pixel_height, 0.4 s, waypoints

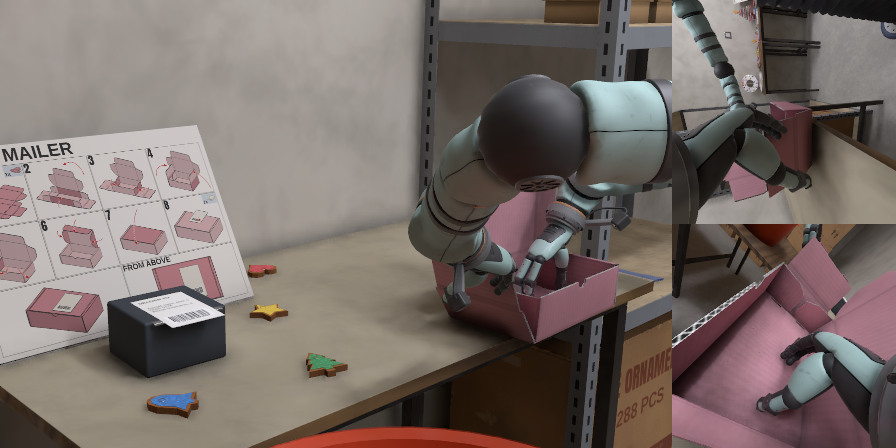R 337 457 1348, -1 100 0, -82 0 -57, 60, tips 13 2 105, 17 75 105, 4 74 105. L 187 373 1114, -20 74 65, -92 9 -38, 64, tips 12 -2 105, 18 -78 106, 4 -78 105. Base. Camera 471, 0 25 97, 100 -1 0

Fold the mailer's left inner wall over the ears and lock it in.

R542301004500500499501t501503500i501501500m499508502 L482273112483489471479t501495500i500506500m500505500 B499500500
